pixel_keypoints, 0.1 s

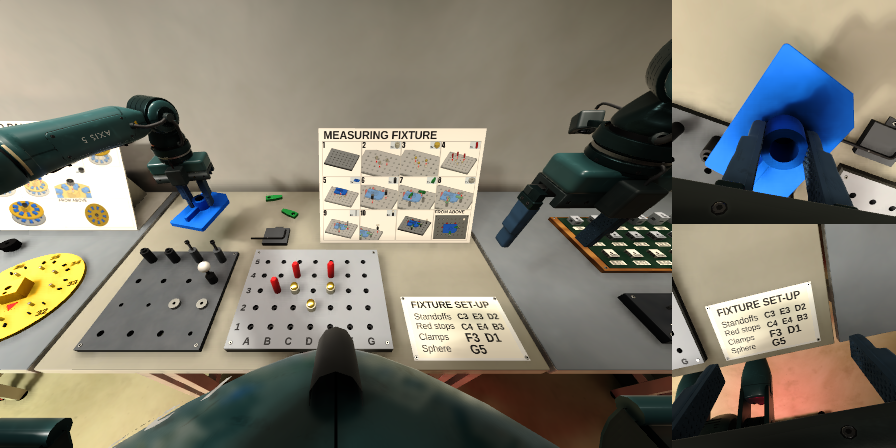R 306 19 325, 0 72 70, 100 0 0, 110. L -344 -58 570, 0 72 70, 99 -12 11, 33. Base. Head 0 44. Camera 481, 0 -72 -69

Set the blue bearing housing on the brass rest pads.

R781406499 L353405440380472442372472455
